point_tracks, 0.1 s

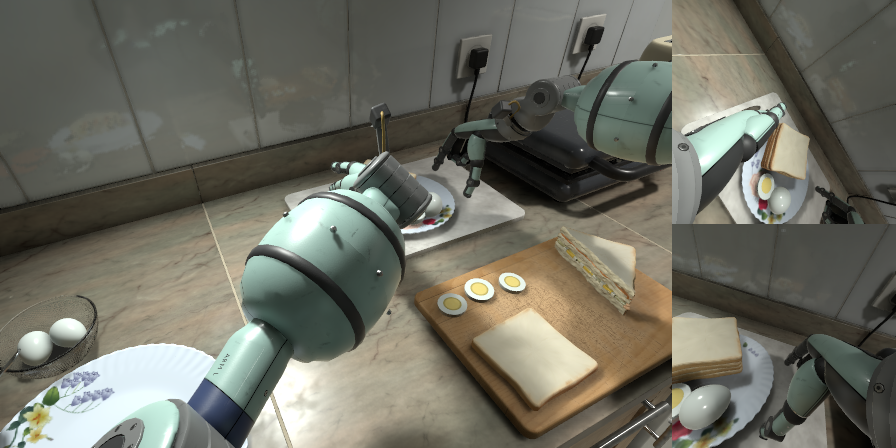R 220 -90 768, -27 82 50, -34 -57 75, 63, tips 17 -8 123, 17 97 126, 6 44 74, -10 40 66. L 81 -76 636, 55 -27 79, 76 -24 -61, 28, tips 56 -104 74, 27 -141 100, 4 -152 103, -18 -145 98. Camera 444, -4 -80 -60
0: (479.2, 114.9, 0.708)
1: (463.6, 186.4, 0.737)
2: (439.1, 165.3, 0.799)
3: (0.017, -0.008, 0.123)
4: (0.017, 0.097, 0.126)
5: (0.006, 0.044, 0.074)
6: (-0.010, 0.040, 0.066)
10: (346.5, 190.4, 0.541)
11: (399.9, 169.6, 0.621)
12: (374.4, 179.1, 0.651)
13: (0.056, -0.104, 0.074)
14: (0.027, -0.141, 0.100)
15: (0.004, -0.152, 0.103)
16: (-0.018, -0.145, 0.098)

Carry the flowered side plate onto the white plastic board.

0: (493.8, 94.3, 0.676)
1: (477.7, 170.5, 0.704)
2: (449.5, 148.5, 0.770)
3: (0.015, -0.011, 0.124)
4: (0.015, 0.105, 0.124)
5: (0.006, 0.043, 0.075)
6: (-0.010, 0.039, 0.067)
10: (344.8, 171.4, 0.504)
11: (402.1, 151.8, 0.584)
12: (374.5, 162.9, 0.613)
14: (0.026, -0.143, 0.097)
15: (0.004, -0.153, 0.102)
16: (-0.018, -0.144, 0.098)
